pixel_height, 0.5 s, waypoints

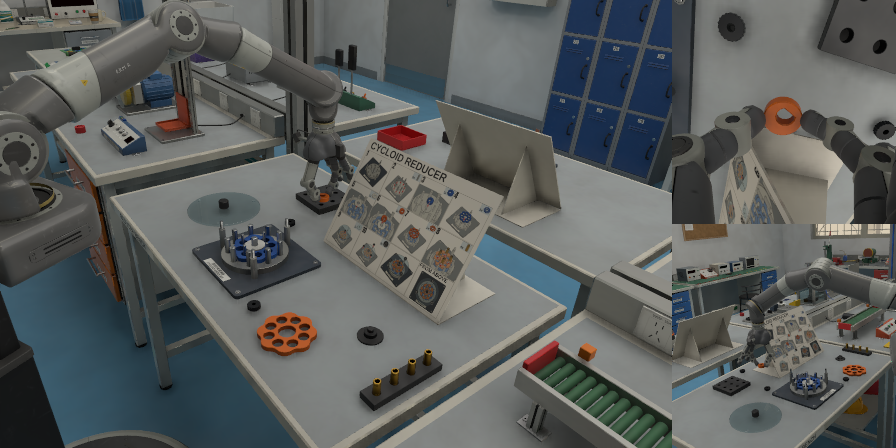R -24 615 1290, 0 100 1, 65 -1 76, 30, tips 0 -29 176, 30 107 171, 0 25 178, -30 99 175. Base. Camera 722, 1 48 87, 100 -2 0

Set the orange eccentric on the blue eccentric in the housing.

R316183127499412501485t500507498i500500500m500490496r500500500 B500500499
